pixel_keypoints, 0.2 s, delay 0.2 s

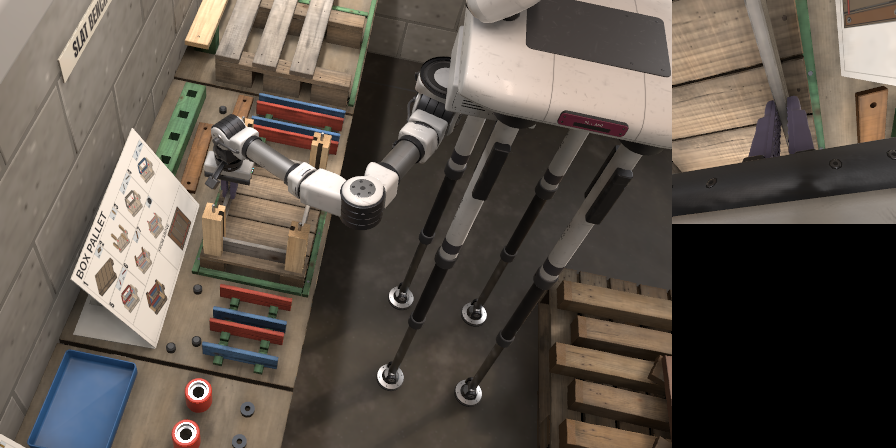R -267 -79 1834, -12 58 81, -98 -20 0, 9. Base. Camera 1583, 12 -57 -81

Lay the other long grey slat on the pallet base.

R393407501402455501385450501 B500500500
